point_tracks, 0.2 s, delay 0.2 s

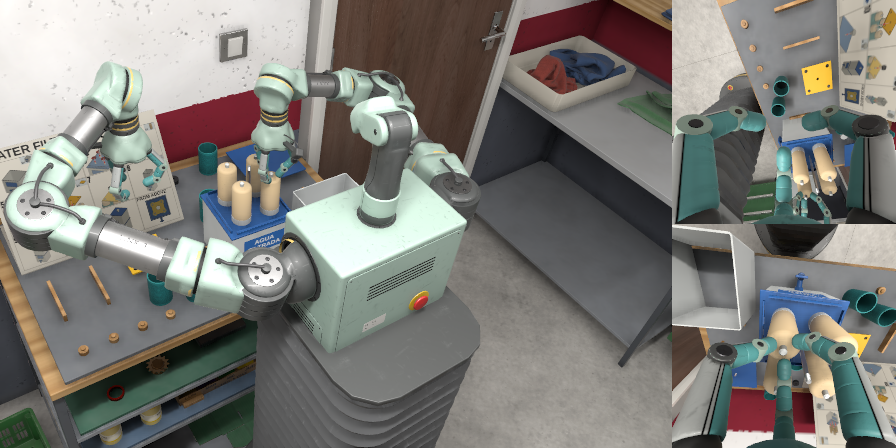R -152 -119 1530, -11 72 68, -98 4 -20, 24, tips 0 -18 145, 19 8 146, -18 11 146. L -416 -75 1340, -10 72 68, -76 -50 41, 43, tips 0 30 132, 26 -15 132, -26 -15 132. Base. Camera 2065, 11 -72 -68
0: (272.4, 129.6, 1.448)
1: (279.4, 171.5, 1.534)
2: (260.6, 172.0, 1.526)
3: (0.000, -0.018, 0.145)
4: (0.019, 0.008, 0.146)
5: (-0.018, 0.011, 0.146)
10: (124.2, 138.8, 1.258)
11: (121.3, 179.0, 1.353)
12: (140.9, 193.9, 1.327)
13: (0.000, 0.030, 0.132)
14: (0.026, -0.015, 0.132)
15: (-0.026, -0.015, 0.132)
base: (0.000, 0.000, 0.000)

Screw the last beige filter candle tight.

0: (272.7, 127.8, 1.445)
1: (278.2, 169.9, 1.531)
2: (262.3, 170.4, 1.523)
3: (0.000, -0.019, 0.145)
4: (0.015, 0.008, 0.144)
5: (-0.015, 0.009, 0.144)
10: (124.4, 138.7, 1.258)
11: (121.5, 178.9, 1.353)
12: (141.0, 193.8, 1.327)
14: (0.025, -0.015, 0.132)
